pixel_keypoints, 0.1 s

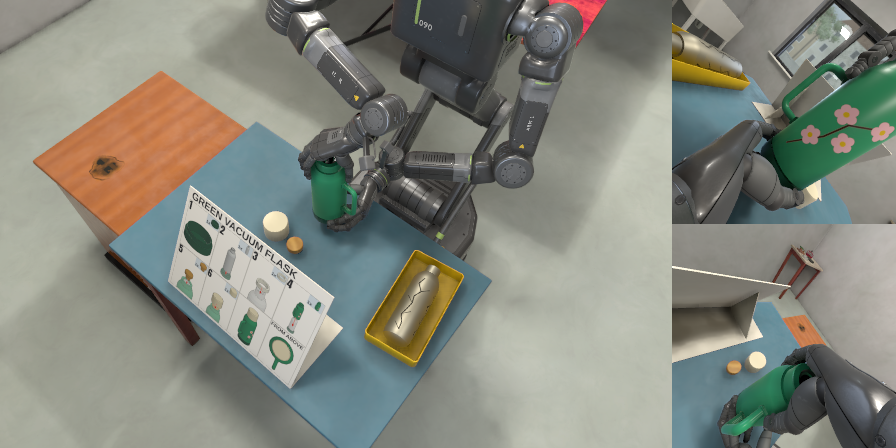R -17 -108 1177, -2 52 85, -99 -14 6, 73, tips 15 3 125, 21 89 126, 4 93 126, -13 90 122, -28 88 109. L -19 -40 1318, -98 20 -9, -22 -85 49, 75, tips 15 -4 125, 24 -95 126, 6 -94 125, -10 -43 56, -22 -41 51. Base. Camera 1926, 2 -51 -86

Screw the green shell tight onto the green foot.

R492372499507433496474416502t502546492i499476498m500487499r502493500 L538458501487454497495494502t504455491i499521500m500525496r500500500l500500500 B500500500
